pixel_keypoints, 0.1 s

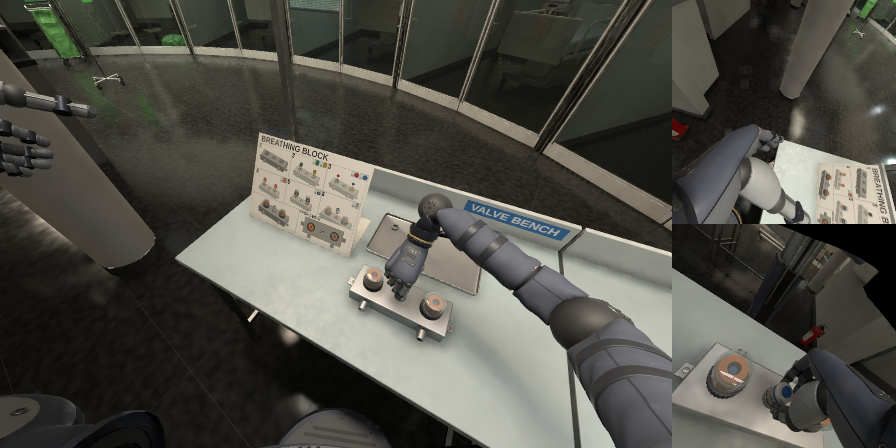R 173 168 630, 0 68 73, -60 59 -55, 13, tips 15 27 125, 15 67 125, 6 43 71, -10 40 63, -21 39 57. L -364 -125 322, 35 -4 94, 90 -25 -35, 96, tips 15 12 123, 21 -106 124, 4 -106 125, -13 -107 122, -28 -104 102. Base. Camera 659, 0 -68 -73

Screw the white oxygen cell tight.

R576556500569593492563599508t501514496i503486496m500500498r500500498l501501498 L091291499 B500500500
